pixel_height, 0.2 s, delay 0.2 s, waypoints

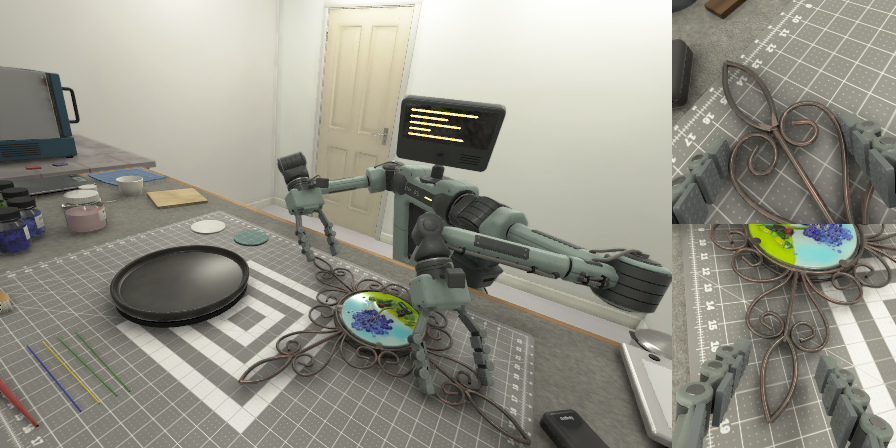R 3 351 664, 41 71 -58, -82 1 -57, 58. L 227 382 342, 16 71 -69, -98 0 -22, 90. Camera 403, 4 39 92, 99 -11 0

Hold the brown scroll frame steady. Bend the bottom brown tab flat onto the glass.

R321259028500500500500 L455380021500501500490
